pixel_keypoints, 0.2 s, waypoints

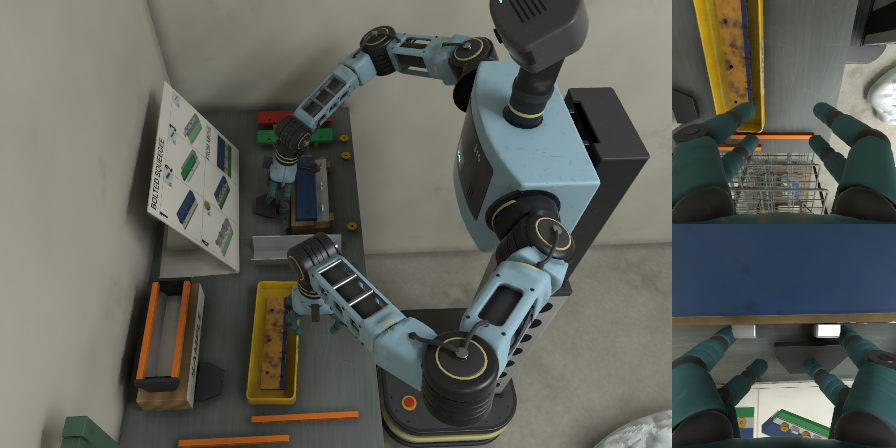R -160 -86 1439, -27 59 76, 4 80 -60, 91, tips 19 -51 131, 19 56 131, -19 28 131, -19 -25 131. L -39 189 1050, -1 61 80, 100 -3 4, 54, tips 19 35 131, 19 -35 131, -19 -35 130, -19 34 131. Base. Camera 1125, 1 -61 -80

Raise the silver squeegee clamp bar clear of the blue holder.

R447399490438425488438466494t500512500i500480501m500506501r500494501 L478596500t500500500i500501501m500500500r500500500 B500500500
